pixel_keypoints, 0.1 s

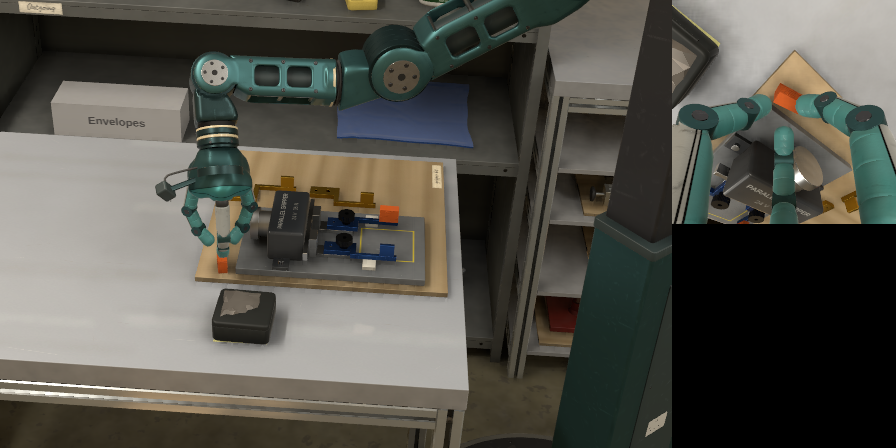R -170 23 1666, -3 83 56, -16 -56 82, 25, tips 0 -21 153, 18 10 153, -18 10 153. Base. Camera 1925, 3 -83 -56

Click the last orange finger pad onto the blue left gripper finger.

R383423501387540500384511502t500500500i500500500m500500500 B500500500
